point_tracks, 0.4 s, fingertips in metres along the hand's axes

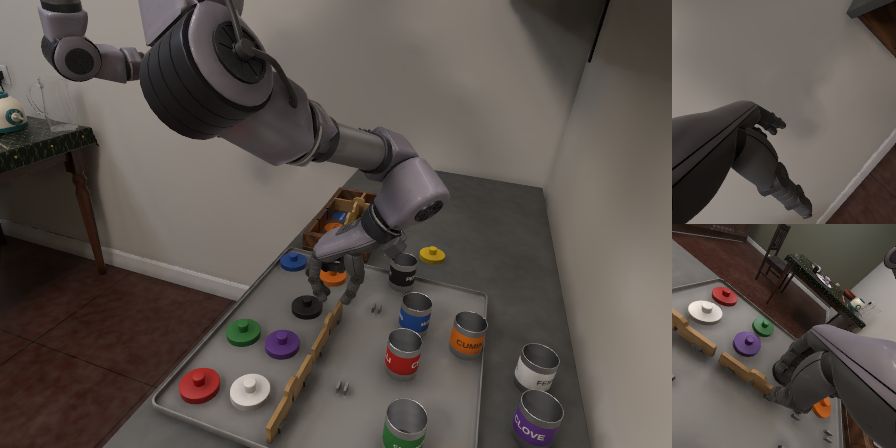R -2 116 699, -5 88 47, -96 -18 23, 21, tips 15 29 124, 22 65 126, 5 65 125, -11 40 66, -27 38 59. L -316 -298 1314, -36 62 70, -51 50 -70, 96, tips 15 12 123, 26 -105 124, 5 -106 125, -16 -106 122, -40 -102 103. Base. Camera 503, 5 -88 -47
0: (337.7, 229.6, 0.643)
1: (345.7, 296.3, 0.695)
2: (322.0, 290.9, 0.704)
3 thumb: (0.015, 0.029, 0.124)
4 index: (0.022, 0.065, 0.126)
5 middle: (0.005, 0.065, 0.125)
6 ring: (-0.011, 0.040, 0.066)
7 little: (-0.027, 0.038, 0.059)
10: (240.1, 93.9, 1.230)
11: (219.1, 132.9, 1.273)
12: (244.7, 119.9, 1.355)
13 thumb: (0.015, 0.012, 0.123)
14 index: (0.026, -0.105, 0.124)
15 middle: (0.005, -0.106, 0.125)
16 ring: (-0.016, -0.106, 0.122)
17 little: (-0.040, -0.102, 0.103)
base: (0.000, 0.000, 0.000)

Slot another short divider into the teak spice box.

0: (337.6, 245.3, 0.657)
1: (342.4, 309.0, 0.709)
2: (325.1, 304.9, 0.717)
3 thumb: (0.015, 0.034, 0.124)
4 index: (0.021, 0.059, 0.126)
5 middle: (0.005, 0.060, 0.125)
6 ring: (-0.012, 0.041, 0.065)
10: (240.1, 93.9, 1.230)
11: (219.2, 132.9, 1.274)
12: (244.7, 119.9, 1.355)
